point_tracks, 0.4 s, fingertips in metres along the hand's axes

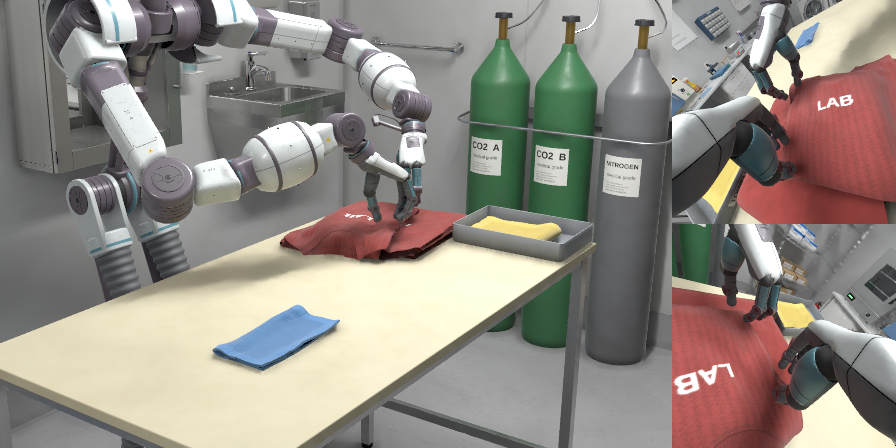R 129 -26 2369, 1 96 29, 97 -8 23, 32, tips 21 32 153, 30 84 155, 6 84 154. L 191 -71 2531, 0 96 28, -6 -28 96, 32, tips 21 -32 153, 30 -84 155, 6 -85 155. Base. Camera 764, 0 -96 -29
0: (387.1, 165.4, 2.334)
1: (377.0, 213.5, 2.363)
2: (397.1, 211.8, 2.375)
3 thumb: (0.021, 0.032, 0.153)
4 index: (0.030, 0.084, 0.155)
5 middle: (0.006, 0.084, 0.154)
10: (408.2, 151.5, 2.498)
11: (405.8, 193.6, 2.556)
12: (408.5, 198.5, 2.506)
13 thumb: (0.021, -0.032, 0.153)
14 index: (0.030, -0.084, 0.155)
15 middle: (0.006, -0.085, 0.155)
base: (0.000, 0.000, 0.000)

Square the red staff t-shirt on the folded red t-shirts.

0: (386.3, 159.8, 2.327)
1: (376.1, 208.0, 2.356)
2: (396.3, 206.4, 2.368)
3 thumb: (0.022, 0.031, 0.153)
5 middle: (0.006, 0.084, 0.155)
10: (411.6, 146.6, 2.499)
11: (409.9, 190.0, 2.547)
12: (411.1, 192.8, 2.515)
13 thumb: (0.021, -0.043, 0.153)
14 index: (0.030, -0.074, 0.155)
15 middle: (0.006, -0.074, 0.155)
